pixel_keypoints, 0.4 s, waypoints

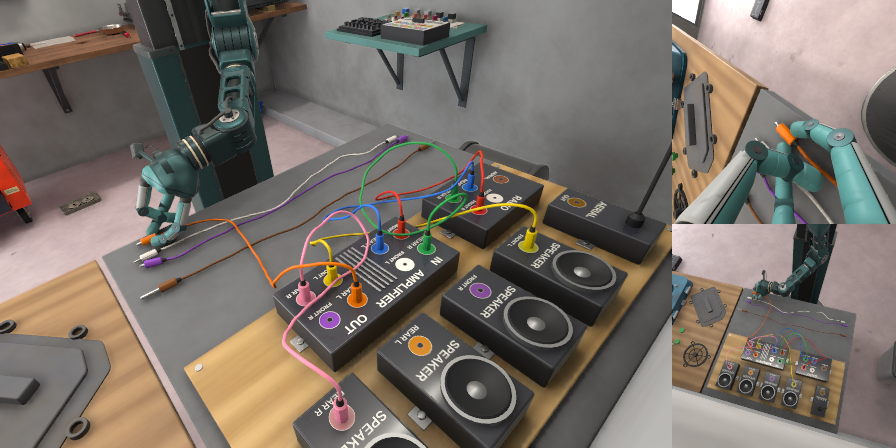R -338 16 701, -46 86 21, 67 19 72, 27, tips 0 29 107, 16 9 152, -16 9 152. Base. Camera 436, -8 -79 -61

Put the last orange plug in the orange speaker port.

R340428504300510502329518507t500500500i502501502m498501502 B500500500
